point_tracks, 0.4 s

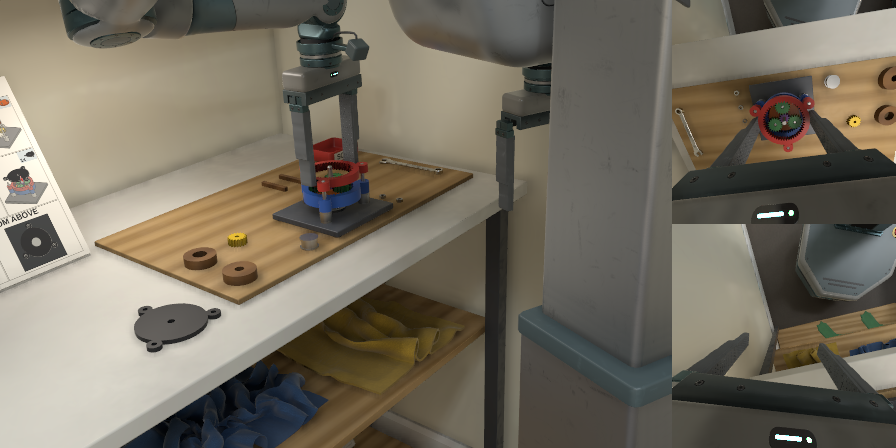R 325 -50 1230, 7 92 39, -89 23 -39, 128. L -9 -88 1228, 8 92 39, -65 34 -68, 91. Base. Camera 486, -7 -92 -39
0: (543.2, 117.3, 1.184)
1: (576.4, 181.4, 1.259)
2: (502.8, 201.3, 1.201)
10: (322.9, 92.5, 1.181)
11: (305.3, 177.8, 1.191)
12: (351.6, 157.1, 1.266)
base: (0.000, 0.000, 0.000)

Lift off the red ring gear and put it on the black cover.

0: (543.3, 117.4, 1.184)
1: (576.5, 181.3, 1.259)
2: (502.8, 201.4, 1.201)
10: (321.8, 75.6, 1.171)
11: (304.9, 161.5, 1.181)
12: (349.9, 142.4, 1.254)
